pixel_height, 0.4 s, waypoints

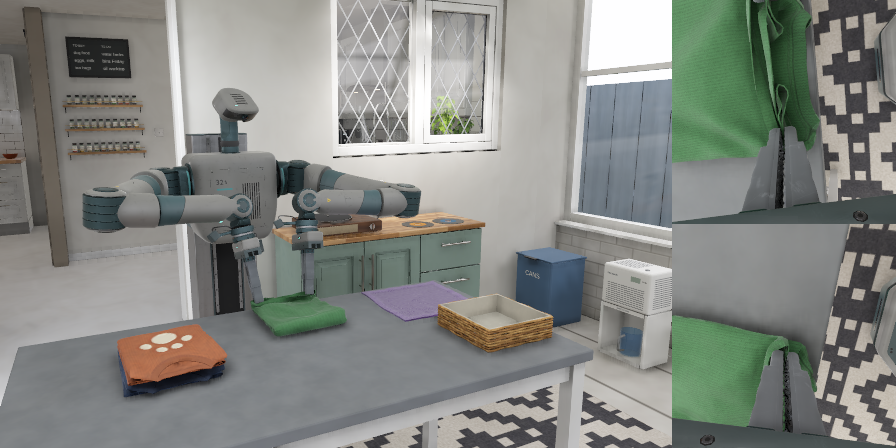R -223 477 1416, 22 96 -18, -38 26 89, 3. L -87 476 1481, 2 96 -28, -44 26 86, 3. Base. Camera 517, 0 19 98, 100 1 0

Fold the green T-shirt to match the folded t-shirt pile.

R257300032496501498497 L307292032496499497497 B500500500
